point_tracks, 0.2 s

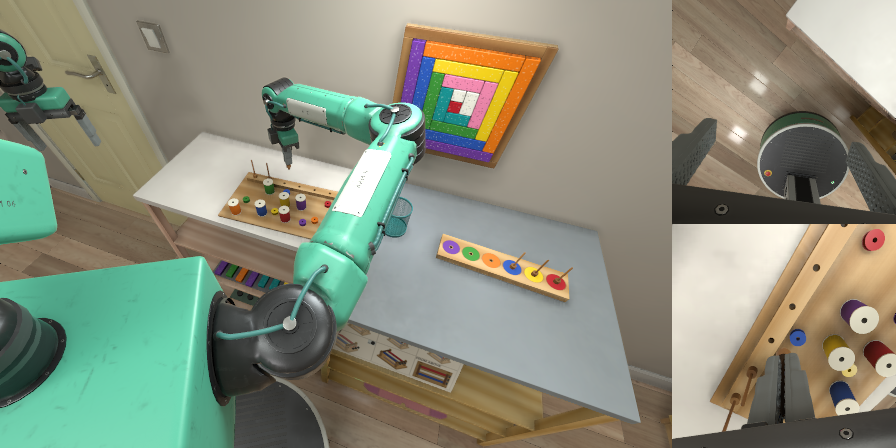R -149 -200 958, -2 63 78, 42 71 -56, 3. L -635 -194 733, -2 63 77, 98 -12 12, 110. Base. Camera 753, 2 -63 -77
0: (282.8, 124.5, 0.865)
1: (285.7, 156.2, 0.965)
2: (288.1, 160.7, 0.952)
10: (29.0, 92.5, 0.640)
11: (96.5, 138.6, 0.741)
12: (36.5, 143.6, 0.725)
base: (0.000, 0.000, 0.000)

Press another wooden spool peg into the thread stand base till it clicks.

0: (296.4, 121.3, 0.834)
1: (298.1, 154.7, 0.933)
2: (300.5, 158.7, 0.921)
10: (29.2, 92.4, 0.640)
11: (96.6, 138.6, 0.741)
12: (36.6, 143.5, 0.725)
